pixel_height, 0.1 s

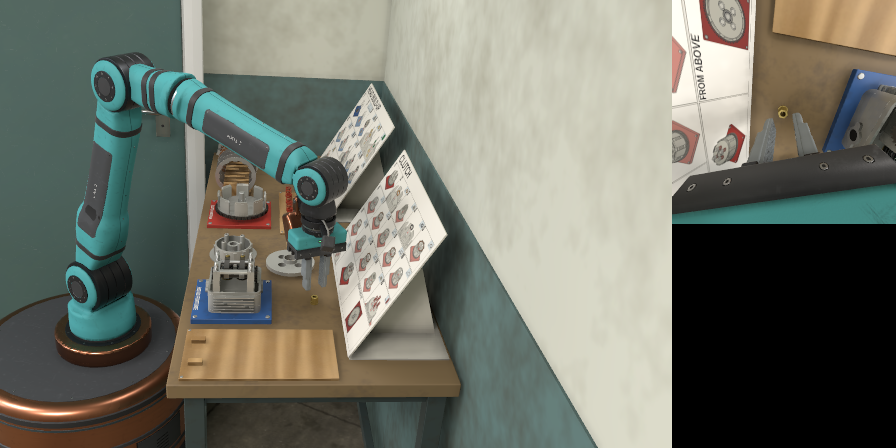R 4 731 1229, 0 100 0, -89 0 -46, 25. Camera 776, 3 44 90, 100 -7 0

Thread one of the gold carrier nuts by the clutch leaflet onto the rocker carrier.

R314282043500500500500
